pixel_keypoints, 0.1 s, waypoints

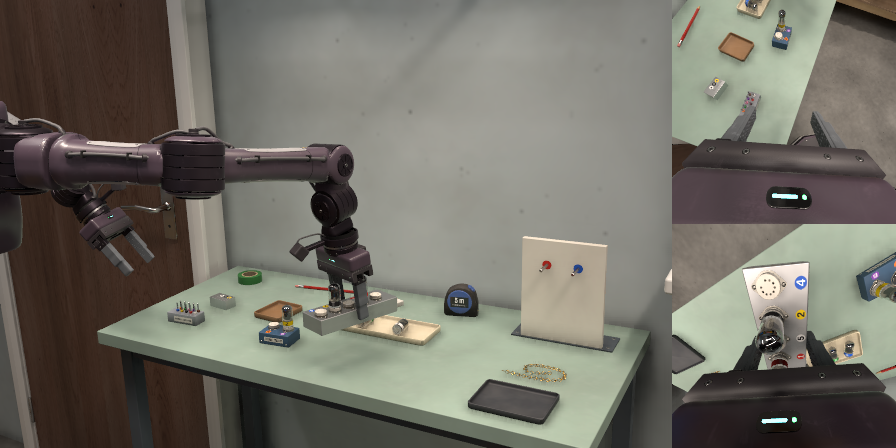R 29 157 1474, 15 93 34, -59 -19 78, 59. L -417 80 1638, 65 76 3, -26 26 -93, 80. Camera 1489, -5 -96 -26

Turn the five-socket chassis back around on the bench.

R522544493540641490526623491 L264490499289567498313544502
